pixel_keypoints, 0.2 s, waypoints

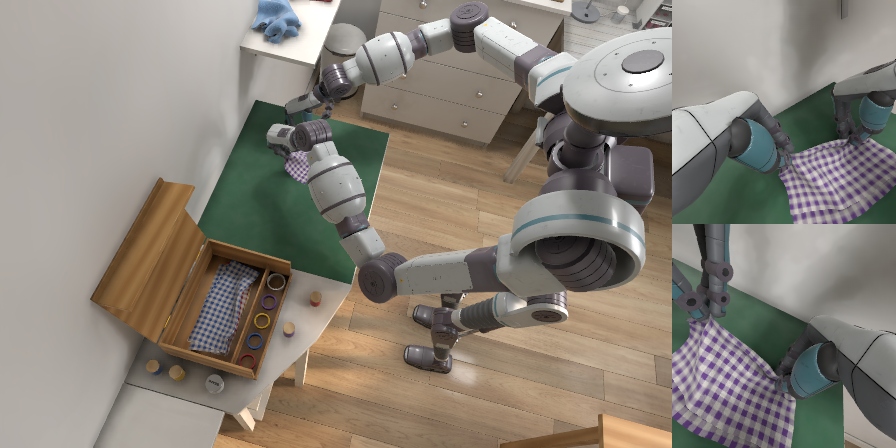R -137 -327 1663, -10 66 75, -98 -20 4, 0, tips 21 47 154, 30 64 155, 6 61 155. L -168 -246 1532, -3 30 95, 91 39 -10, 0, tips 20 -49 154, 31 -65 156, 5 -60 154. Base. Camera 1328, 9 -48 -87

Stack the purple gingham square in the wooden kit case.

R464317483467359487458356487t501513496i499490497m500496498 L451361500452393497447390497t502488496i498510497m500501500 B500501500
